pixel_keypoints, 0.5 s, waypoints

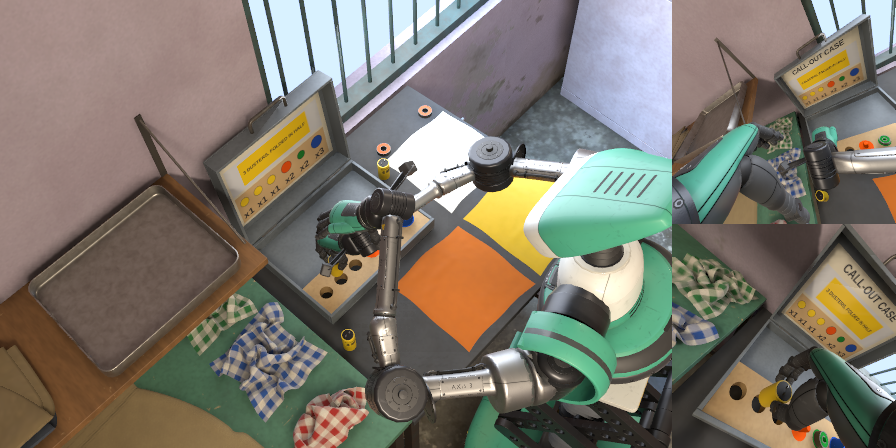R -4 88 1888, 11 54 83, -70 -55 45, 25, tips 15 26 124, 24 65 126, 6 65 125, -10 43 56, -22 42 51. L 36 23 1611, 10 55 83, 87 35 -34, 96, tips 15 12 123, 21 -106 124, 4 -106 125, -13 -107 122, -28 -104 102. Base. Camera 1751, -10 -55 -83

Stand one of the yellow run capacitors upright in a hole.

R493524513502568514494557511t501514497i499493498m500494498r500499500l501499501 L512465500 B500500500
